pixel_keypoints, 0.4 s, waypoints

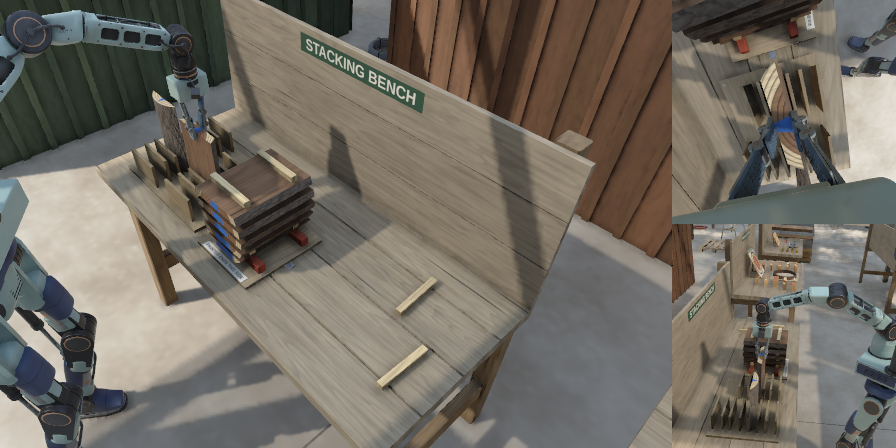R -413 -280 1574, 0 72 69, -74 47 -48, 23. Base. Camera 1144, 1 -72 -69

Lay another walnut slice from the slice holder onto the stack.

R344230414357290417351293424 B500500500
